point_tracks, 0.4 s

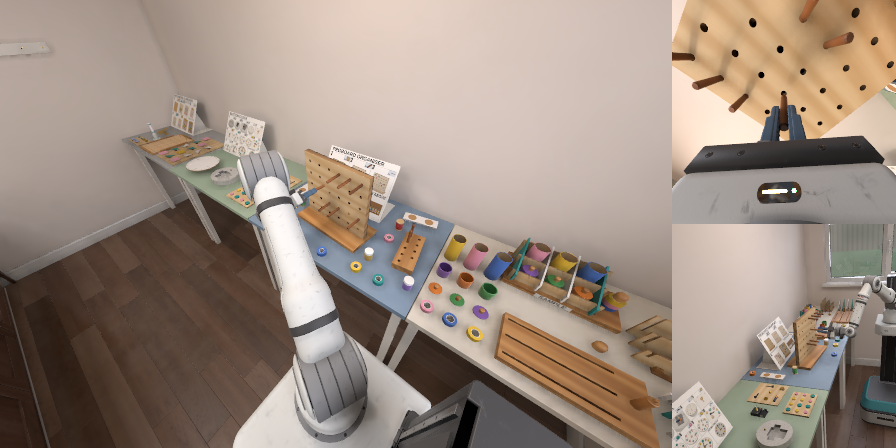R -99 -138 955, 69 -48 54, -51 21 83, 11. Base. Head -51 42. Camera 790, 0 -74 -67
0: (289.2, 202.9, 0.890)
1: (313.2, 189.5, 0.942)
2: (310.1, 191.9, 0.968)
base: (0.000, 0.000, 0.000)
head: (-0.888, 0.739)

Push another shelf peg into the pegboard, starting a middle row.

0: (291.2, 202.0, 0.895)
1: (314.3, 189.0, 0.952)
2: (312.3, 190.5, 0.969)
